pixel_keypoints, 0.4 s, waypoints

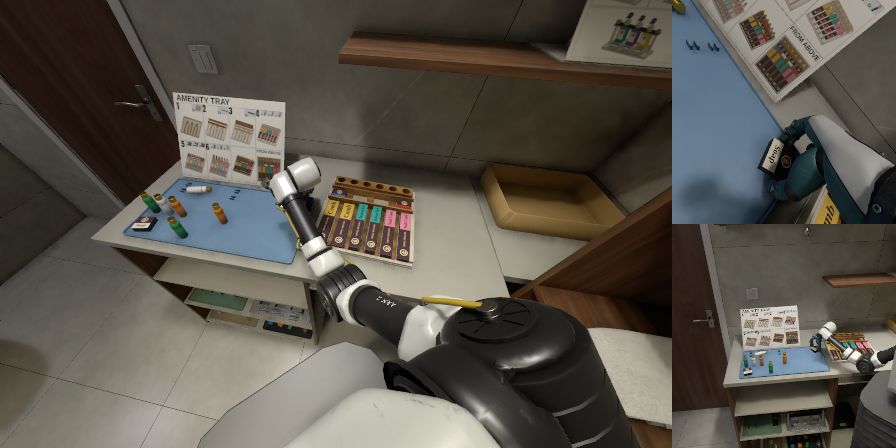R -125 -76 795, -2 65 76, -25 -74 63, 62, tips 15 8 124, 24 85 126, 7 85 125, -10 40 66, -21 39 60. Base. Head -32 47. Camera 579, 2 -65 -76

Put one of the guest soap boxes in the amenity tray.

R460425500466476505462457495t502510500i499497500m498498501r500500499l500500500 B500500500
